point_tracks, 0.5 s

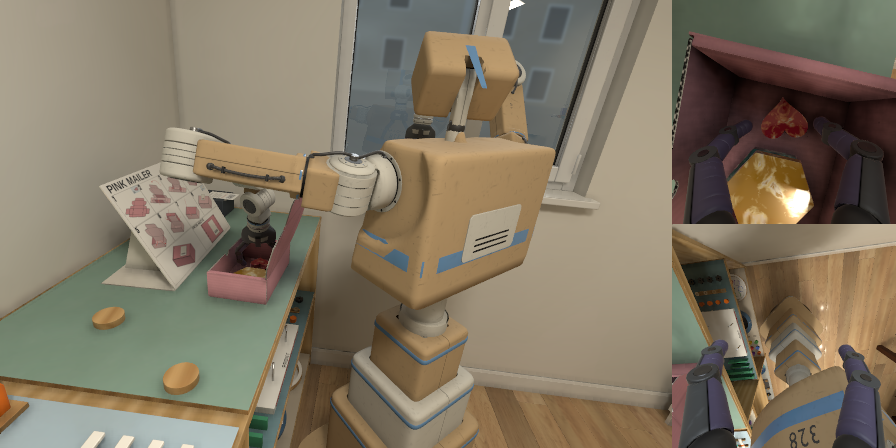R 257 -176 1119, -9 94 34, 97 16 -20, 126, tips 0 -75 146, 0 74 147. L -226 113 1009, -13 74 66, 99 3 16, 72, tips 0 43 146, 0 -45 146. Base. Camera 530, 8 -92 -37
0: (419.7, 131.7, 1.078)
1: (391.1, 166.4, 1.133)
2: (436.2, 172.3, 1.105)
3: (0.000, -0.075, 0.146)
4: (0.000, 0.074, 0.147)
10: (257.9, 232.0, 0.930)
11: (274.4, 261.5, 1.016)
12: (242.7, 261.2, 1.002)
13: (0.000, 0.043, 0.146)
14: (0.000, -0.045, 0.146)
base: (0.000, 0.000, 0.000)

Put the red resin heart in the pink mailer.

0: (419.6, 131.7, 1.078)
1: (391.0, 166.4, 1.133)
2: (436.1, 172.3, 1.105)
10: (257.8, 224.7, 0.922)
11: (273.7, 255.0, 1.009)
12: (243.5, 254.6, 0.995)
13: (0.000, 0.042, 0.146)
14: (0.000, -0.042, 0.147)
